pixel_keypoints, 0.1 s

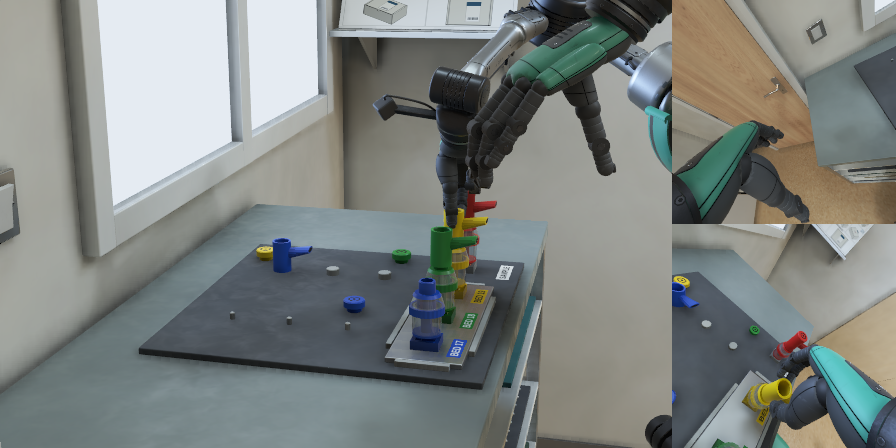R 170 -15 1515, 2 96 26, 18 -26 95, 34, tips 15 22 124, 24 71 125, 5 70 125, -10 42 58, -22 41 52. L 187 -53 948, 2 96 28, 99 -5 10, 96, tips 15 12 123, 21 -106 124, 4 -106 125, -13 -107 122, -28 -104 102. Base. Camera 553, -2 -96 -28

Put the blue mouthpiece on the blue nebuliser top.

R616359499614488498617473501t500498500i500502500m501504500r500498504l500498504 L708213500 B500500500
